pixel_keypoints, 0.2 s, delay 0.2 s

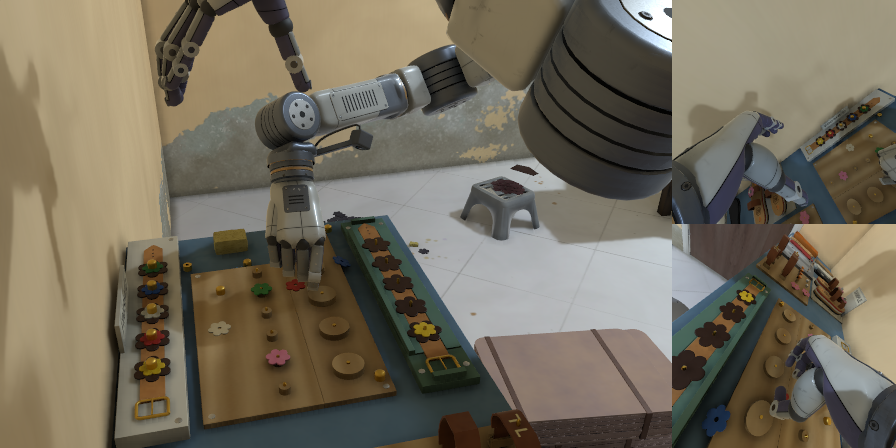R -35 77 949, 2 88 48, 12 47 -87, 19, tips 17 23 107, 17 71 108, 6 43 74, -10 40 66, -21 39 59. L -91 -132 640, 1 88 48, 99 -8 12, 96, tips 15 12 123, 21 -106 124, 4 -106 125, -13 -107 122, -28 -104 102. Base. Camera 546, -1 -88 -48

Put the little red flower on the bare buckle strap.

R454467519456566520461591518t501499500i500501500m500500500r500500499l500500500 L392112500 B500500500
